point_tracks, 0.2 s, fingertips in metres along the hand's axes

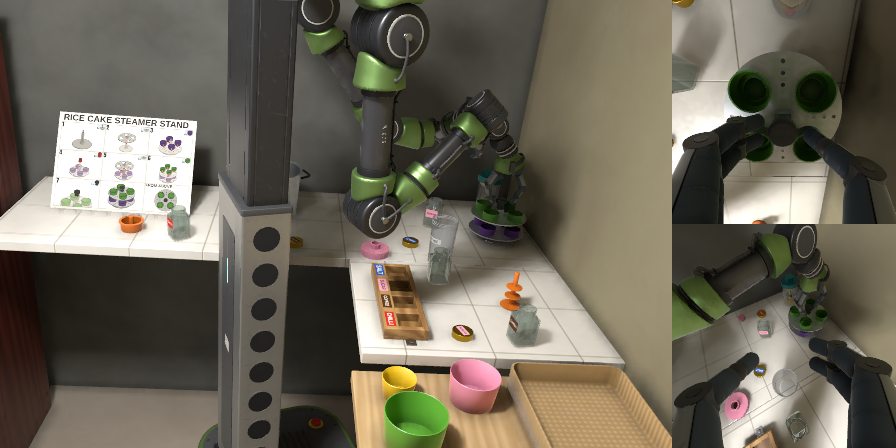R 327 -199 1627, 24 31 92, 92 23 -32, 54, tips 0 -36 145, 12 35 147, -12 35 146. L 514 -77 1926, -8 91 41, 100 9 0, 43, tips 0 30 145, 12 -30 147, -12 -30 146. Base. Camera 1708, 8 -91 -41
0: (457.4, 125.8, 1.517)
1: (446.5, 144.1, 1.639)
2: (474.4, 149.4, 1.615)
3 thumb: (0.000, -0.036, 0.145)
4 index: (0.012, 0.035, 0.147)
5 middle: (-0.012, 0.035, 0.146)
10: (509.0, 161.2, 1.877)
11: (511.6, 199.0, 1.926)
12: (491.4, 197.2, 1.926)
13 thumb: (0.000, 0.030, 0.145)
14 index: (0.012, -0.030, 0.147)
15 middle: (-0.012, -0.030, 0.146)
base: (0.000, 0.000, 0.000)

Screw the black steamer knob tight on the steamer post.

0: (457.3, 125.7, 1.517)
1: (446.4, 144.1, 1.639)
2: (474.4, 149.4, 1.615)
10: (508.9, 161.1, 1.877)
11: (511.4, 198.9, 1.926)
12: (491.3, 197.1, 1.926)
13 thumb: (0.000, 0.030, 0.146)
